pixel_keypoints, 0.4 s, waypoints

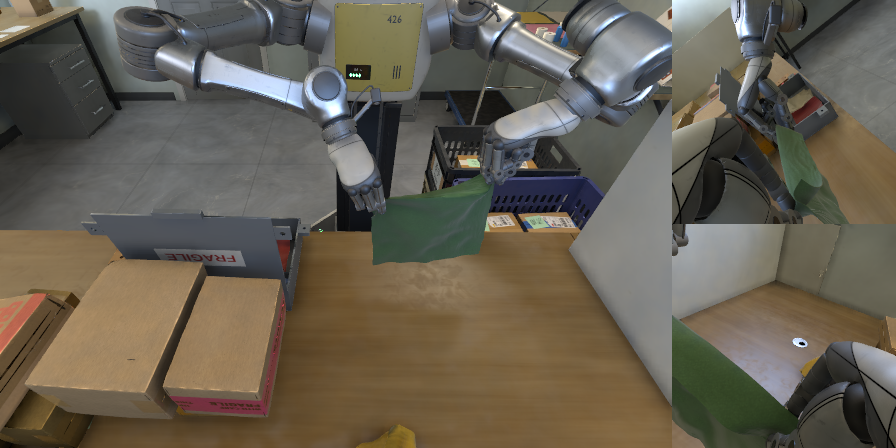R 84 -35 671, 36 64 68, 16 68 -72, 0, tips 17 43 133, 18 59 134, 7 49 68, -11 46 60. L 278 -80 600, 1 72 69, 100 1 -3, 0, tips 17 -42 133, 18 -58 134, 7 -49 68, -11 -46 60. Base. Camera 682, -1 -72 -69

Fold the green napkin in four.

R535384485540458490542468490t501511496i502490496m500500500r500500501 L679359544661450536649448540t501490497i502510496m500500500r500500500 B500500500
